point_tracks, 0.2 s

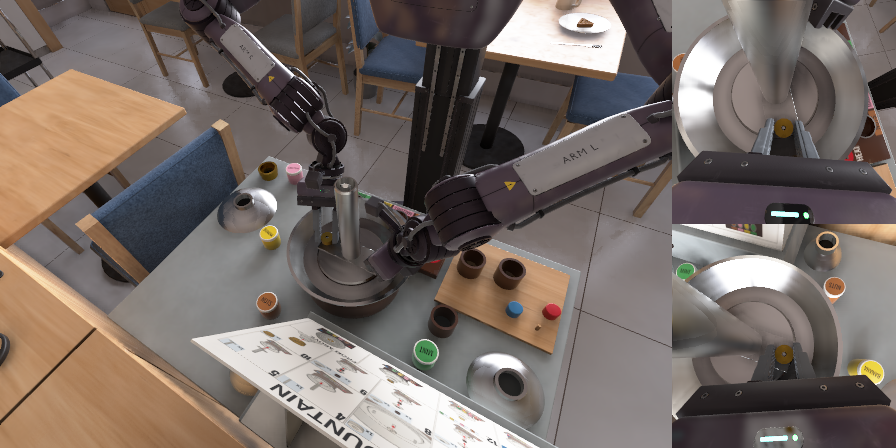R -19 26 727, -1 93 38, -99 -6 14, 26. L 82 70 686, -27 25 93, 74 -57 36, 28. Base. Camera 1455, -8 -61 -79
0: (325.6, 179.8, 0.682)
1: (336.5, 236.0, 0.724)
2: (315.2, 234.5, 0.730)
10: (403.5, 247.1, 0.574)
11: (384.6, 251.0, 0.694)
12: (367.7, 265.7, 0.677)
base: (0.000, 0.000, 0.000)

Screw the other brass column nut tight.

0: (327.9, 178.8, 0.684)
1: (341.0, 235.6, 0.724)
2: (313.0, 232.6, 0.735)
10: (402.2, 247.6, 0.573)
11: (387.3, 249.0, 0.697)
12: (364.9, 266.5, 0.676)
